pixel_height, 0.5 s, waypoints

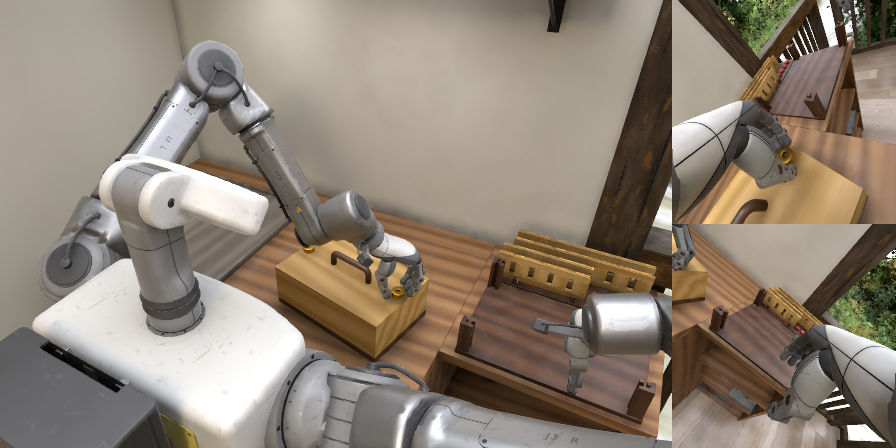R 378 690 579, 0 100 0, 41 0 91, 70, tips 12 8 134, 25 94 136, 6 94 135, -11 94 131. L 118 740 821, 0 100 0, -95 0 -31, 30, tips 15 -27 134, 25 -73 135, 6 -74 135, -11 -74 131. Base. Camera 866, -1 57 82, 100 2 0

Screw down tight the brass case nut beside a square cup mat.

R571364176499501501501t500499500m500500500r500500500 L397290126500500500489t501494500i500504500m500507500r500506500 B500500500
